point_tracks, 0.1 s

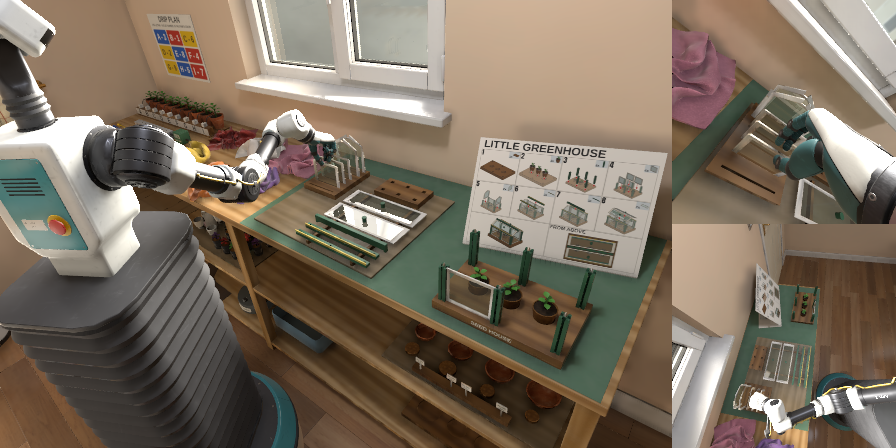R -42 -226 1490, 19 76 62, 65 -57 50, 13, tips 15 33 124, 24 61 125, 6 61 125, -10 40 66, -22 39 59. Base. Camera 1555, -13 -81 -58
0: (315.7, 128.5, 1.416)
1: (319.9, 161.4, 1.482)
2: (326.1, 156.8, 1.499)
3: (0.015, 0.033, 0.124)
4: (0.024, 0.061, 0.125)
5: (0.006, 0.061, 0.125)
6: (-0.010, 0.040, 0.066)
7: (-0.022, 0.039, 0.059)
base: (0.000, 0.000, 0.000)

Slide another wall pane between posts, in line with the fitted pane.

0: (316.3, 132.8, 1.425)
1: (320.5, 165.3, 1.491)
2: (326.7, 160.7, 1.507)
4: (0.024, 0.062, 0.125)
6: (-0.010, 0.041, 0.066)
7: (-0.022, 0.040, 0.059)
